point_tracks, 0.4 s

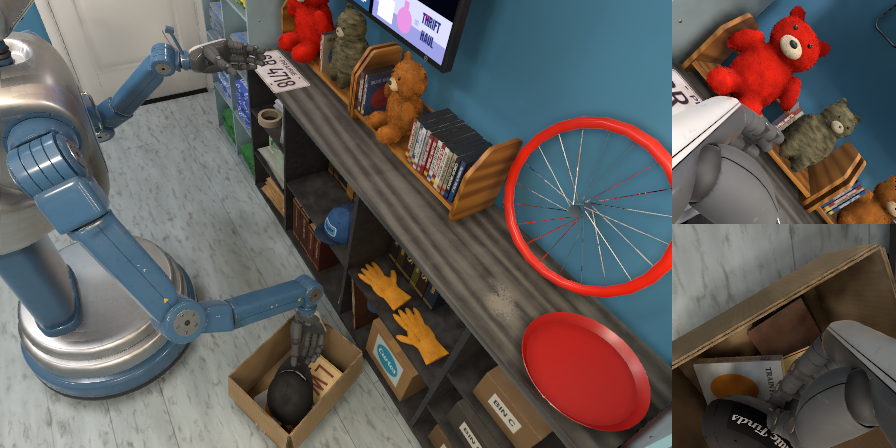R -141 473 1530, -21 97 -15, 20 20 96, 0, tips 21 54 176, 29 72 178, 6 73 177, -18 72 172, -39 73 155. L -296 -539 1467, 89 40 -21, -44 64 -63, 136, tips 21 15 175, 30 -148 177, 6 -149 178, -18 -150 173, -40 -147 146. Camera 1676, 8 -67 -74
0: (302.2, 324.3, 1.549)
1: (293.8, 359.2, 1.521)
2: (295.4, 358.6, 1.540)
3: (0.021, 0.054, 0.176)
4: (0.029, 0.072, 0.178)
5: (0.006, 0.073, 0.177)
6: (-0.018, 0.072, 0.172)
7: (-0.039, 0.073, 0.155)
10: (216.1, 50.0, 1.492)
11: (232.4, 71.2, 1.417)
12: (258.9, 52.1, 1.516)
13: (0.021, 0.015, 0.175)
14: (0.030, -0.148, 0.177)
15: (0.006, -0.149, 0.178)
16: (-0.018, -0.150, 0.173)
17: (-0.040, -0.147, 0.146)

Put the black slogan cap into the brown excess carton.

0: (301.3, 333.5, 1.599)
1: (293.7, 367.5, 1.572)
2: (295.3, 366.8, 1.592)
3: (0.023, 0.079, 0.166)
4: (0.028, 0.058, 0.172)
5: (0.006, 0.069, 0.175)
6: (-0.018, 0.071, 0.171)
10: (216.1, 50.0, 1.493)
11: (232.4, 71.3, 1.417)
12: (259.0, 52.1, 1.516)
